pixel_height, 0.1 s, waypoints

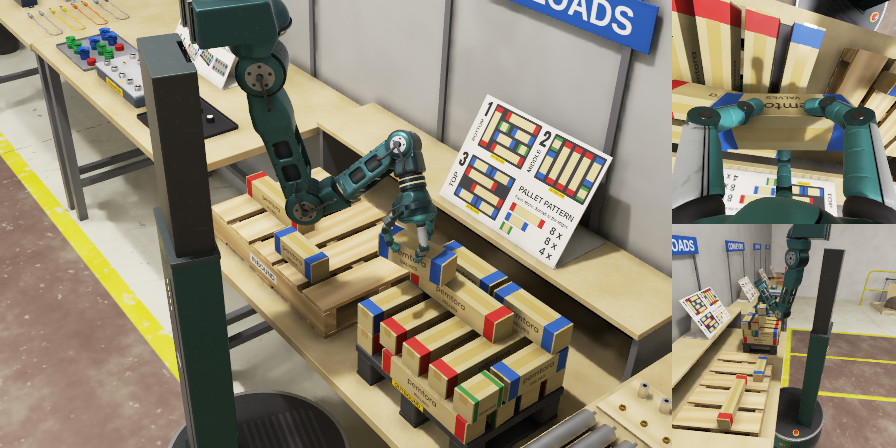R 166 1155 1593, 0 100 0, -31 0 95, 64, tips 0 -36 151, 30 17 151, -44 25 152. Base. Camera 1520, 0 56 83, 100 1 0

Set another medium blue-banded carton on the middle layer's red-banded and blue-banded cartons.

R396273338500514500486t500509497i486492495m527485493 B500500500
